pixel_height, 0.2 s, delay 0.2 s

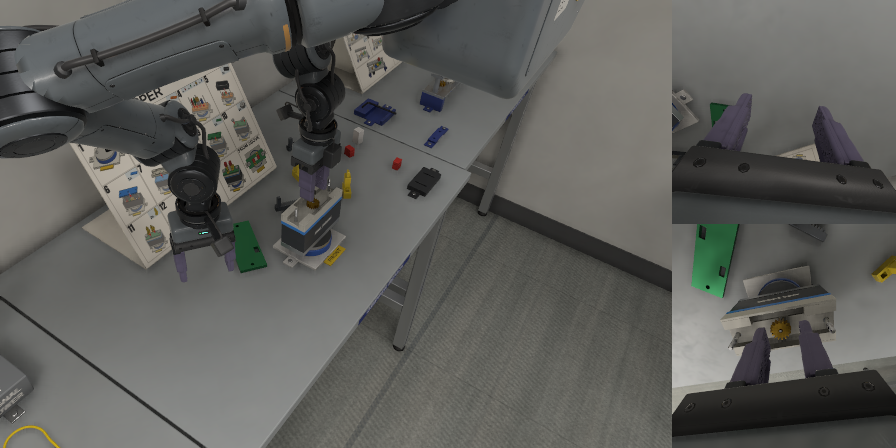R 15 708 836, 0 100 0, 55 0 84, 35. L -165 735 639, 0 100 0, -93 0 -38, 70. Base. Camera 858, 6 69 72, 100 -8 0

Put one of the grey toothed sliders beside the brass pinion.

R306156160500551500500 L205265123 B500500500
